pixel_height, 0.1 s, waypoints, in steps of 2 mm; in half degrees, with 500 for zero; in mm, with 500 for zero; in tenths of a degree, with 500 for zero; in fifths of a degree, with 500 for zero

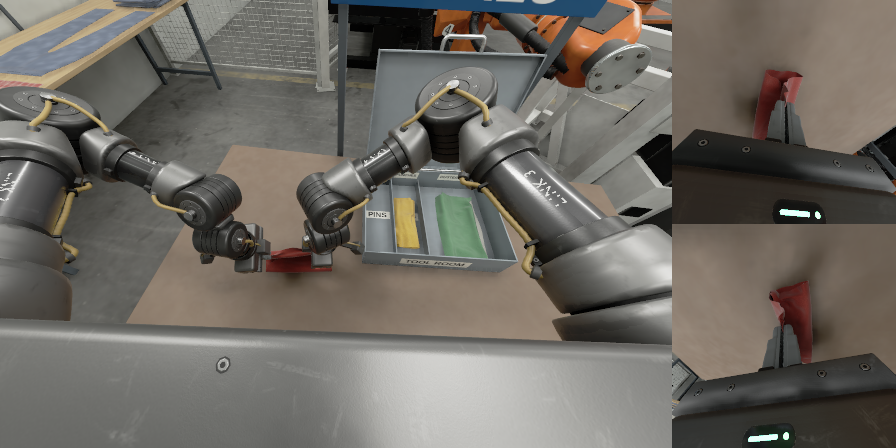R -52 587 274, -16 96 24, 6 25 -97, 2. L -194 586 264, 12 96 26, -7 -25 97, 2. Base. Head 2 58. Camera 1491, 0 85 53, 100 0 0

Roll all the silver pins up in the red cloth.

R317262441508499500498 L267266441508500500498 B500500500 E501500
